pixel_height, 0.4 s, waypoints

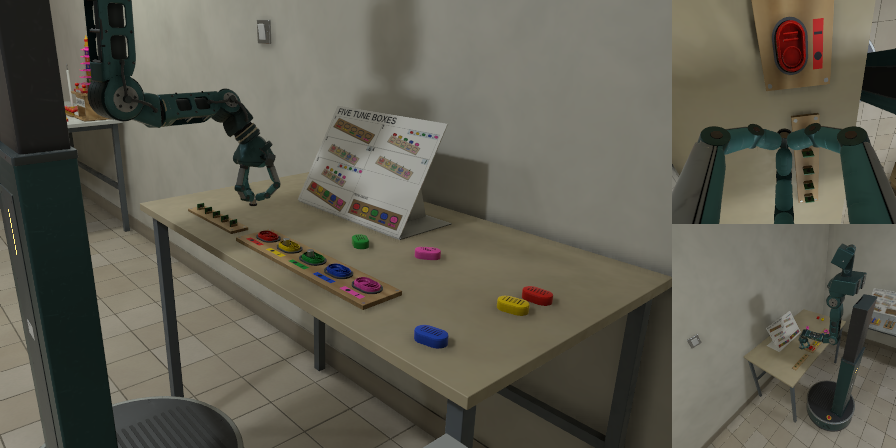R -205 420 1409, -4 100 -4, -100 -4 -5, 10, tips 0 -12 136, 11 7 136, -12 7 136. Base. Camera 495, 0 32 95, 100 0 0

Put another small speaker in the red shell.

R264217055504524495490t500501499i499498499m501498498 B500500500
